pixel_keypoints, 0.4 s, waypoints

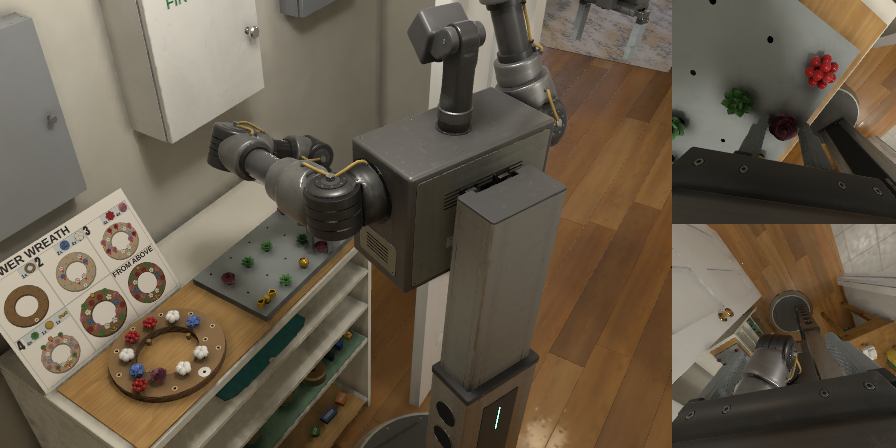R 540 -366 1322, -7 81 58, 61 50 -62, 110. L -41 57 1776, 3 79 62, 96 16 -25, 43. Base. Camera 2031, -3 -79 -62

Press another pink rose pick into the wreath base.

R783143500 L482479501488532504480530499 B500500500
